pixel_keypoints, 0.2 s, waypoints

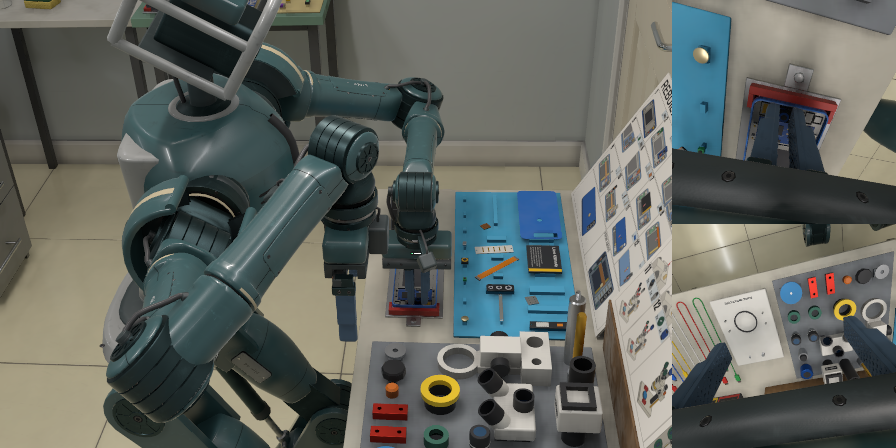R 20 89 1155, 6 82 57, 11 -58 81, 110. L 138 120 1615, 6 82 57, -99 -1 12, 11. Base. Camera 1061, -6 -82 -57

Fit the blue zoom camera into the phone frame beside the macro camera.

R511487500 L579519500567605500593605499 B500500500
